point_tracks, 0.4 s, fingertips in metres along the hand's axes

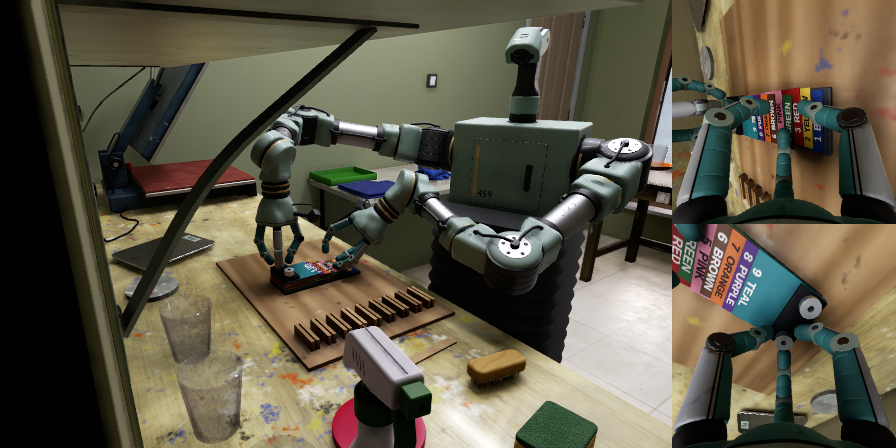R -126 81 951, 1 95 32, -80 19 -56, 28, tips 0 -22 147, 19 11 146, -19 11 147. L -2 78 1013, -71 66 25, 47 18 86, 36, tips 0 26 146, 23 -13 146, -23 -14 147. Base. Camera 445, -1 -95 -32
0: (275.7, 207.7, 0.913)
1: (287.8, 256.7, 0.965)
2: (268.8, 261.9, 0.938)
3 thumb: (0.000, -0.022, 0.147)
4 index: (0.019, 0.011, 0.146)
5 middle: (-0.019, 0.011, 0.147)
10: (371.3, 222.5, 0.983)
11: (339.8, 257.1, 1.038)
12: (328.6, 254.4, 0.989)
13 thumb: (0.000, 0.026, 0.146)
14 index: (0.023, -0.013, 0.146)
15 middle: (-0.023, -0.014, 0.147)
base: (0.000, 0.000, 0.000)

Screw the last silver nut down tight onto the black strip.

0: (274.9, 207.6, 0.913)
1: (285.4, 257.1, 0.962)
2: (269.9, 261.2, 0.940)
3 thumb: (0.000, -0.018, 0.147)
4 index: (0.016, 0.009, 0.146)
5 middle: (-0.015, 0.009, 0.147)
10: (370.6, 226.4, 0.986)
11: (340.9, 261.3, 1.045)
12: (327.3, 258.4, 0.986)
13 thumb: (0.000, 0.034, 0.148)
14 index: (0.023, -0.014, 0.146)
15 middle: (-0.035, -0.006, 0.148)
